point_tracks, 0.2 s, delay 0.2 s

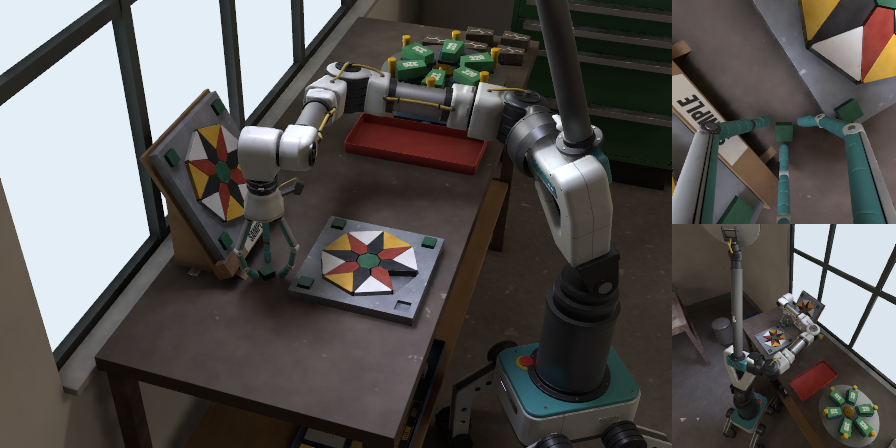R -139 91 1775, 1 79 61, 9 61 -79, 47, tips 0 -30 200, 25 15 200, -26 15 200. Base. Camera 1974, -1 -79 -61
0: (263.9, 220.8, 1.701)
1: (266.7, 256.8, 1.801)
2: (267.7, 277.9, 1.749)
3: (0.000, -0.030, 0.200)
4: (0.025, 0.015, 0.200)
5: (-0.026, 0.015, 0.200)
base: (0.000, 0.000, 0.000)

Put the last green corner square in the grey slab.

0: (264.0, 221.4, 1.703)
1: (266.8, 258.7, 1.799)
2: (267.7, 276.9, 1.753)
3: (0.000, -0.025, 0.200)
4: (0.021, 0.012, 0.200)
5: (-0.021, 0.012, 0.200)
